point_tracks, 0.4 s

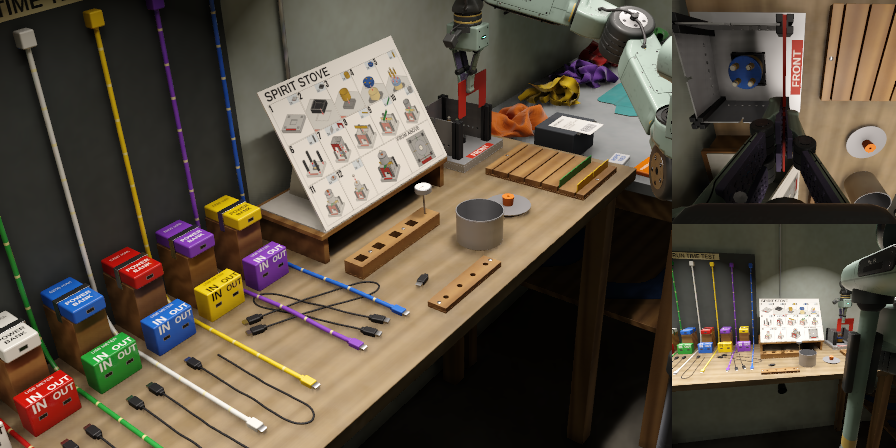R 311 -329 1861, 8 87 48, 75 27 -60, 1. Base. Camera 1703, -8 -87 -49
0: (466.7, 34.1, 1.803)
1: (462.7, 83.4, 1.867)
2: (470.2, 84.9, 1.855)
base: (0.000, 0.000, 0.000)

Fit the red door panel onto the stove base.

0: (466.9, 38.9, 1.808)
1: (463.0, 87.9, 1.872)
2: (470.2, 89.3, 1.860)
